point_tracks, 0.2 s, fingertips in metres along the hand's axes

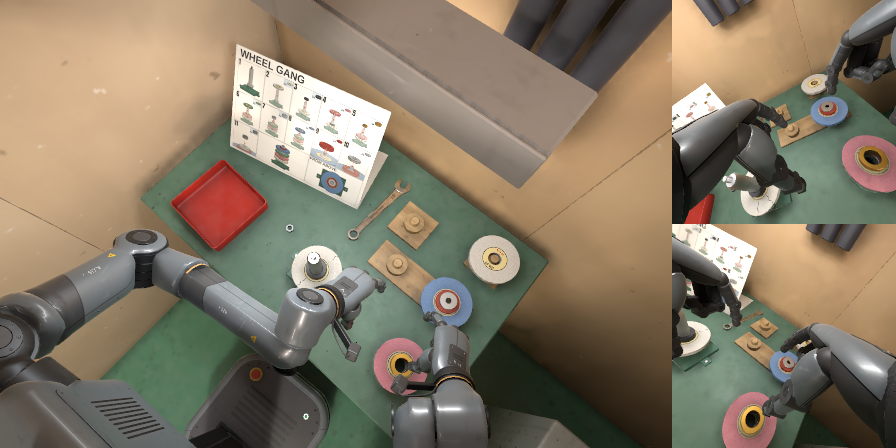R 169 228 807, -22 23 95, 47 -83 31, 54, tips 16 -2 123, 28 94 125, 6 44 75, -13 41 66. L 53 160 839, 14 46 88, -60 74 -29, 55, tips 17 3 124, 28 -95 125, 6 -43 75, -13 -40 66. Base. Camera 1076, -2 -34 -94
0: (453.0, 344.3, 0.693)
1: (414.8, 359.3, 0.796)
2: (430.4, 324.0, 0.819)
3 thumb: (0.016, -0.002, 0.123)
4 index: (0.028, 0.094, 0.125)
5 middle: (0.006, 0.044, 0.075)
6 ring: (-0.013, 0.041, 0.066)
10: (355.5, 282.9, 0.734)
11: (350.4, 318.3, 0.828)
12: (372.3, 288.2, 0.850)
13 thumb: (0.017, 0.003, 0.124)
14 index: (0.028, -0.095, 0.125)
15 middle: (0.006, -0.043, 0.075)
16 ring: (-0.013, -0.040, 0.066)
base: (0.000, 0.000, 0.000)

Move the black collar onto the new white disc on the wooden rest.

0: (452.7, 344.3, 0.694)
1: (414.6, 359.3, 0.796)
2: (430.2, 324.0, 0.819)
3 thumb: (0.017, -0.002, 0.123)
6 ring: (-0.013, 0.040, 0.066)
10: (355.3, 282.9, 0.734)
11: (350.2, 318.3, 0.828)
12: (372.1, 288.2, 0.850)
13 thumb: (0.017, 0.002, 0.123)
16 ring: (-0.013, -0.040, 0.065)
base: (-0.006, 0.000, 0.108)
